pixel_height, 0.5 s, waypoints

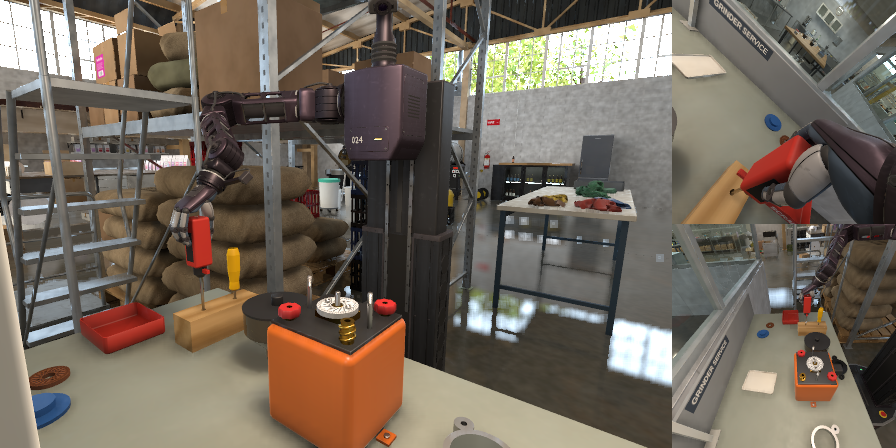R -301 175 761, 0 100 0, -61 0 -79, 36, tips 13 11 105, 16 60 106, 3 60 105, -11 59 103, -23 54 92. Base. Camera 409, 0 18 98, 100 0 0

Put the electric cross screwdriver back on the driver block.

R197252202500500500485t501533491i501483495m500487495r501496500l500500500 B500500500
